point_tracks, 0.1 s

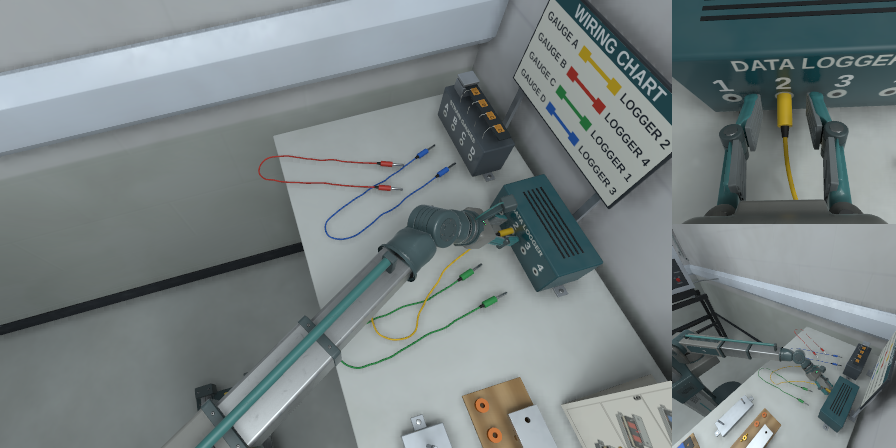R 364 14 825, 82 5 57, 27 85 -46, 40. Base. Camera 804, -4 -46 -89
0: (468.9, 227.1, 0.757)
1: (496.9, 217.7, 0.839)
2: (510.0, 241.4, 0.812)
base: (0.000, 0.000, 0.000)

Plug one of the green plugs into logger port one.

0: (467.8, 226.6, 0.753)
1: (496.0, 217.3, 0.835)
2: (509.1, 241.1, 0.808)
